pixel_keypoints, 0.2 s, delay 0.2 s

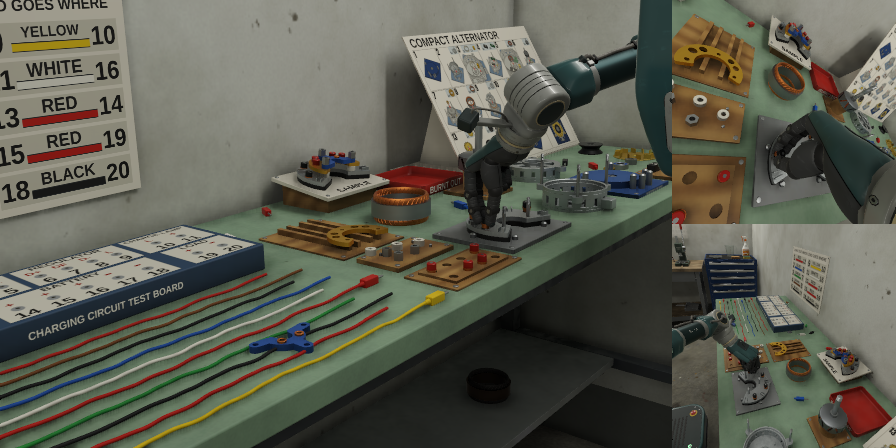R 235 -12 1265, 4 96 26, -39 -22 89, 6, tips 14 36 125, 24 55 125, 6 59 127, -10 42 57, -22 42 51. Base. Camera 368, -4 -96 -27

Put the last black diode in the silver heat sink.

R648375500653491497642484502t500495499i500506500m500504499r500499500l500500500 B500500500
